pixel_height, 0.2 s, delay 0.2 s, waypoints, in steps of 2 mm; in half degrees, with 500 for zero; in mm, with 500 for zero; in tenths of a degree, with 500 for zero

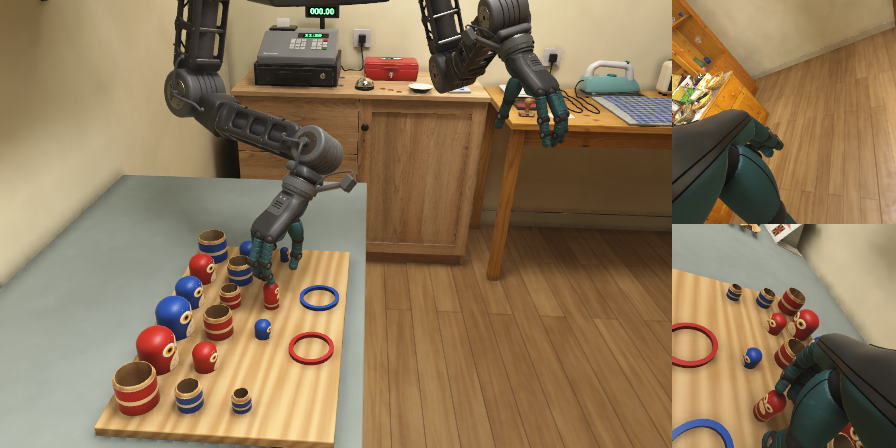R -94 516 806, 0 100 0, -72 0 -70, 43, tips 15 18 124, 23 75 126, 6 76 126, -10 40 66. L 350 301 949, 0 100 0, -52 0 85, 96, tips 15 12 123, 21 -106 124, 4 -106 125, -13 -107 122. Base. Camera 1405, 1 47 89, 100 -1 0

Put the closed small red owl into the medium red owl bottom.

R270283434500500500499t500500500i500500499m500499499r500500500 L522130552 B501500500
